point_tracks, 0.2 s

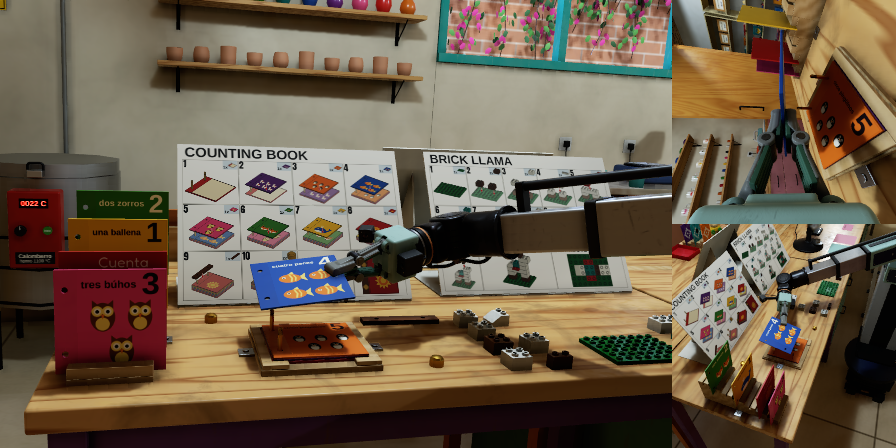R 1 71 951, -84 23 -50, 0 91 41, 2. Camera 1202, 5 -98 -17
0: (400.0, 251.2, 1.010)
1: (335.5, 265.0, 0.946)
2: (335.5, 278.0, 0.955)

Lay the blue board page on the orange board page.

0: (411.5, 267.0, 1.000)
1: (347.3, 278.5, 0.935)
2: (348.1, 291.6, 0.939)
